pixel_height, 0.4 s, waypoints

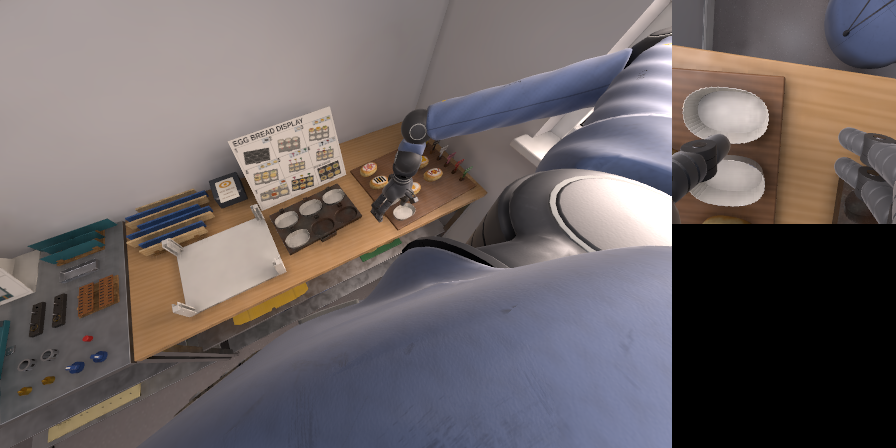R 213 778 511, 0 100 0, -86 0 -52, 100, tips 0 -62 177, 15 61 178, -15 61 178. Base. Head -31 60. Camera 859, 0 87 49, 100 0 0

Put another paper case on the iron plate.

R407204081500501500500t500500500i500500500m500500500 B500500500
